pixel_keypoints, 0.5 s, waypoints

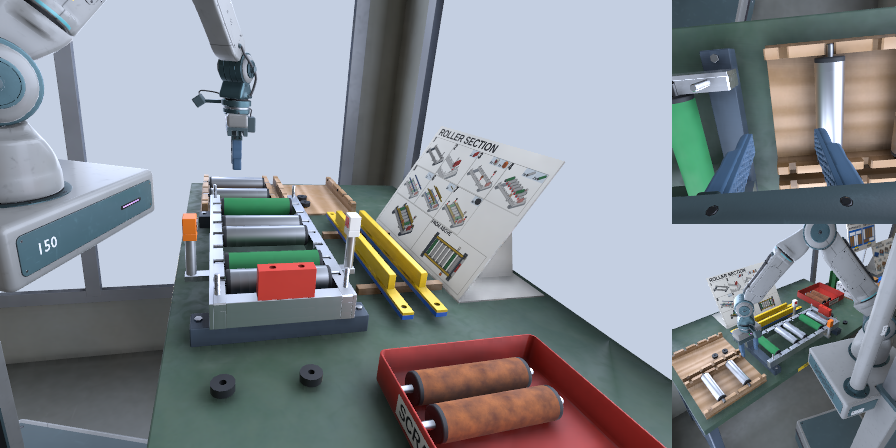R -252 -156 1044, -9 94 34, -27 -35 90, 55. Base. Camera 367, 9 -93 -34

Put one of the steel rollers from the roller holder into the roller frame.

R390361570391433571390423566 B500500500
